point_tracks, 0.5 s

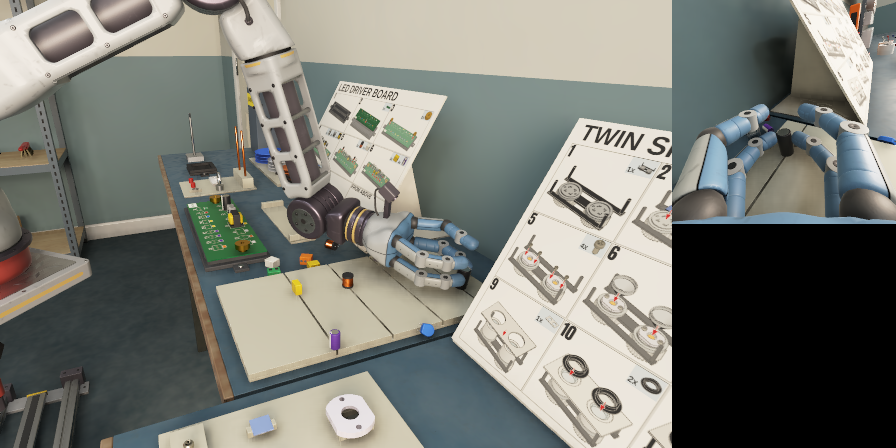R 180 55 636, 85 31 -43, -53 46 -71, 31, tips 19 -24 146, 18 24 147, -18 16 147, -18 -16 147. Base. Camera 339, 0 -93 -37
0: (385.2, 234.3, 0.688)
1: (465.4, 252.0, 0.654)
2: (453.7, 270.6, 0.618)
3: (0.019, -0.024, 0.146)
4: (0.018, 0.024, 0.147)
5: (-0.018, 0.016, 0.147)
6: (-0.018, -0.016, 0.147)
base: (0.000, 0.000, 0.000)

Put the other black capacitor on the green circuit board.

0: (385.3, 234.4, 0.688)
1: (465.5, 252.2, 0.654)
2: (453.9, 270.7, 0.618)
4: (0.018, 0.023, 0.147)
5: (-0.018, 0.022, 0.146)
6: (-0.018, -0.021, 0.147)
